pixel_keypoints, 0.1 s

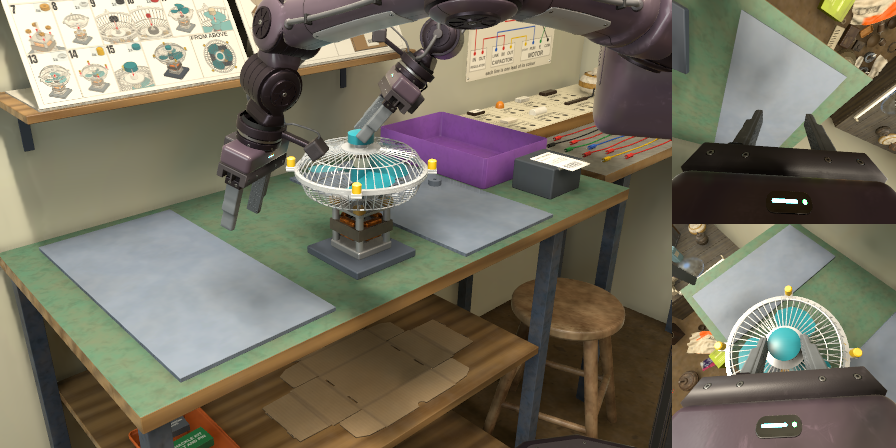R 49 -168 1209, -63 72 29, -4 -41 91, 46. L -140 -18 1005, -26 82 50, -43 37 -82, 60. Base. Camera 589, -1 -91 -41

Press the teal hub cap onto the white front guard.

R570281501528365505525353497 L422375500 B500500500
